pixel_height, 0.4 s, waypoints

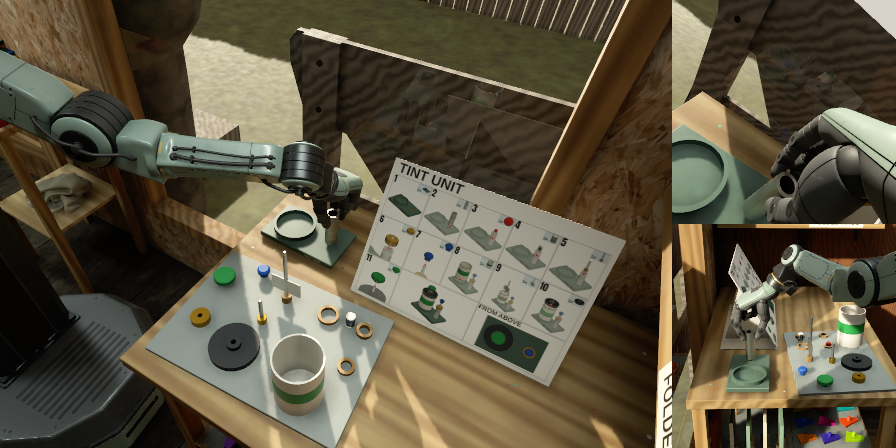R 25 666 705, 3 100 4, 55 -5 83, 20, tips 20 37 148, 31 76 150, 7 76 149, -14 52 67. Camera 770, 4 70 71, 100 -5 0

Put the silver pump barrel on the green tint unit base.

R331217099500500500485t500523492i498489497m500488495r500500500
